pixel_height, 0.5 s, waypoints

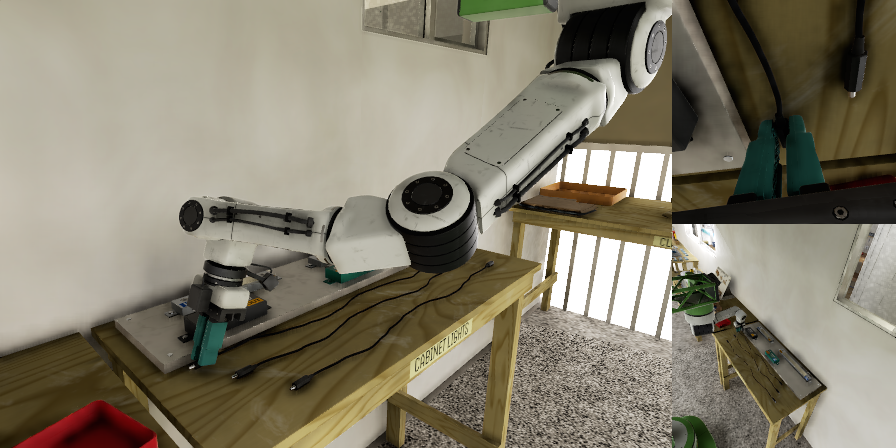R -215 386 615, -24 94 -23, 74 3 -68, 11. Base. Camera 416, 0 26 97, 100 0 0

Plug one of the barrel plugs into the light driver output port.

R211317102545481480489 B500500500
